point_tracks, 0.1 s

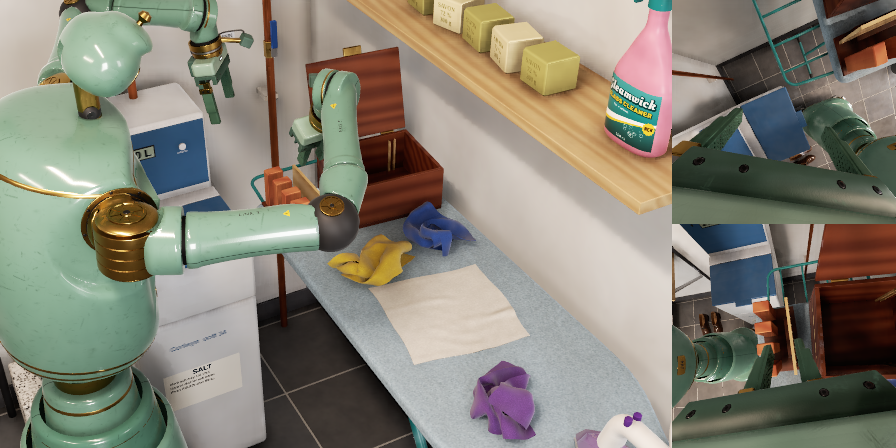R -48 -133 1873, -23 48 85, 85 -32 41, 30. L -244 -255 2059, 18 82 54, -15 57 -81, 110. Base. Camera 2016, -1 -82 -58
0: (324.3, 119.8, 1.772)
1: (299.3, 158.5, 1.863)
2: (321.5, 151.2, 1.884)
10: (207.2, 52.5, 1.994)
11: (213.4, 118.5, 2.006)
12: (228.5, 90.1, 2.112)
base: (0.000, 0.000, 0.000)

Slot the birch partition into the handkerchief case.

0: (324.6, 119.4, 1.777)
1: (299.7, 156.2, 1.871)
2: (322.4, 149.8, 1.890)
10: (206.3, 53.9, 2.000)
11: (211.9, 119.7, 2.012)
12: (228.6, 91.4, 2.117)
